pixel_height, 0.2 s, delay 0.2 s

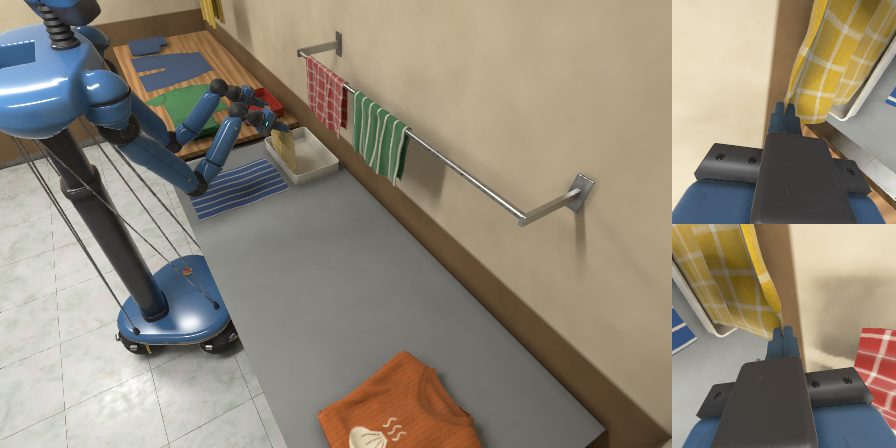R -218 853 1454, 72 56 41, 49 -83 28, 3. L -338 852 1663, 71 56 42, -49 83 -28, 3. Base. Camera 1133, -1 70 72, 100 1 0

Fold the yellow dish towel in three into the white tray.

R285127280500500500502 L263104281500500500497 B500500500
